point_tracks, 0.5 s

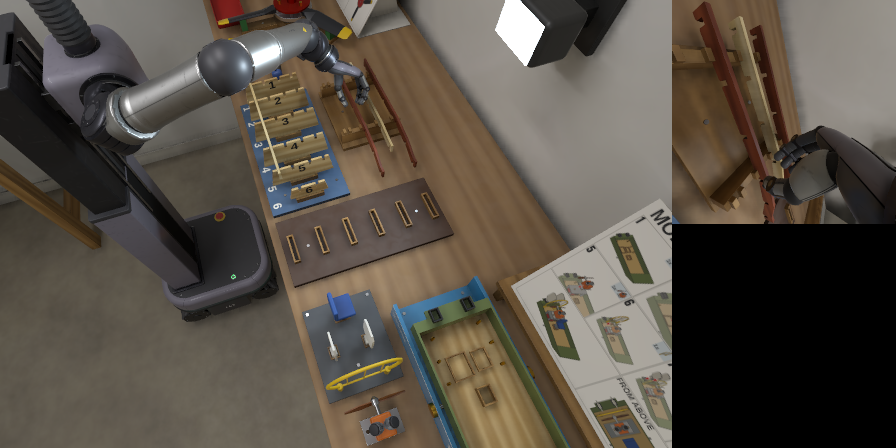R 41 -320 1013, 15 81 56, 94 -30 18, 22, tips 13 22 104, 18 56 105, 3 57 105, -10 57 102. Base. Camera 843, -4 -47 -88
0: (344.5, 51.0, 0.945)
1: (343.3, 101.9, 1.009)
2: (358.1, 98.1, 1.016)
3: (0.013, 0.022, 0.104)
4: (0.018, 0.056, 0.105)
5: (0.003, 0.057, 0.105)
6: (-0.010, 0.057, 0.102)
base: (0.000, 0.000, 0.000)

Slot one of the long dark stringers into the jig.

0: (350.5, 56.0, 0.960)
1: (349.5, 105.8, 1.024)
2: (364.0, 101.8, 1.031)
3: (0.013, 0.023, 0.104)
